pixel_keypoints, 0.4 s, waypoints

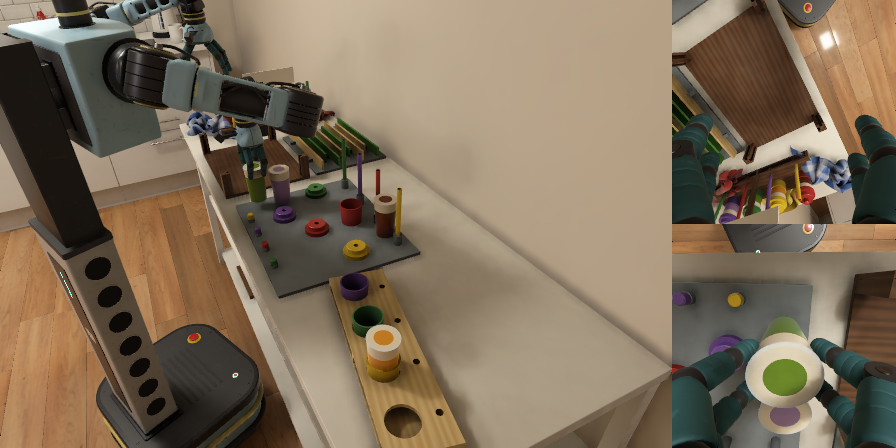R -230 -154 1290, 5 83 55, -42 -49 77, 40, tips 19 -27 130, 19 29 131, -19 29 131, -19 -28 131. L -393 -467 1389, 5 81 59, -100 -1 9, 112, tips 19 66 131, 19 -66 131, -19 -66 131, -19 66 131. Base. Camera 707, -5 -83 -55

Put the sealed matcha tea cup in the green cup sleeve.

R409309453418378459414370452t500515496i500476492m500476492r500523492 L361206500 B500500500
